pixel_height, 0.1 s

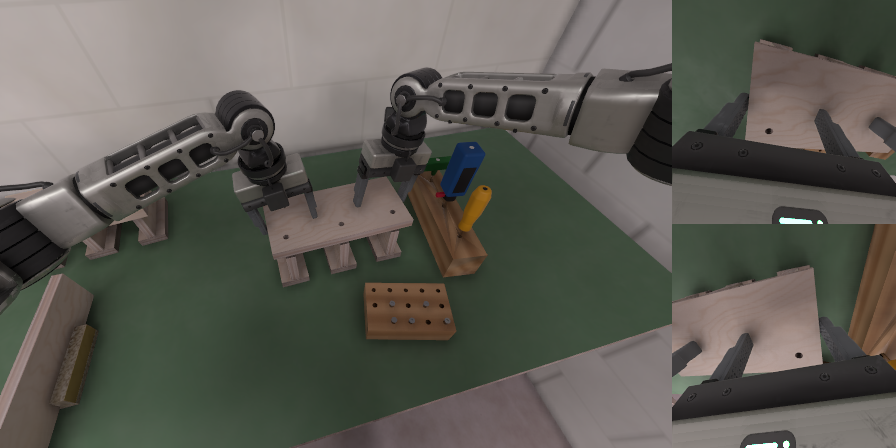R 89 405 410, -15 99 -3, 95 15 29, 87. L -90 406 354, 14 99 5, 94 -14 29, 87. Base. Head 0 50. Camera 535, 0 77 64, 100 0 0

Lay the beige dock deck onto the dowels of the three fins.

R380196133499499503498 L286218131501501497498 B500500500 E501500
